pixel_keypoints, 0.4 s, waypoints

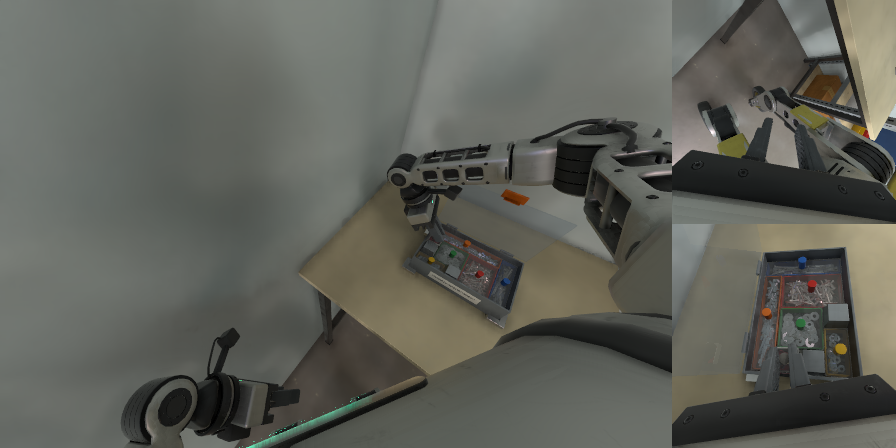R 273 28 593, 57 71 41, -41 68 -61, 13. L -95 318 417, 56 46 69, 83 -26 -50, 32. Base. Head -18 50. Camera 1339, 0 -64 -77

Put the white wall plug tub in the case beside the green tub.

R581469516600515509599522522 B500500500
